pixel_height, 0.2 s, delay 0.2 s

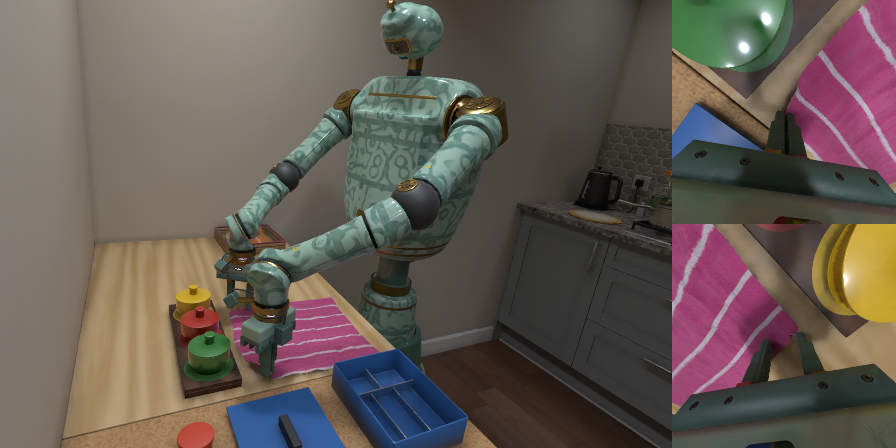R -196 511 932, 0 100 0, -99 0 12, 35. L -86 515 688, 0 100 1, 51 -1 86, 2. Base. Camera 537, 3 28 96, 99 -10 0

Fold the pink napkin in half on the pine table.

R241303026500500500500 L266367022500500500503 B500500500
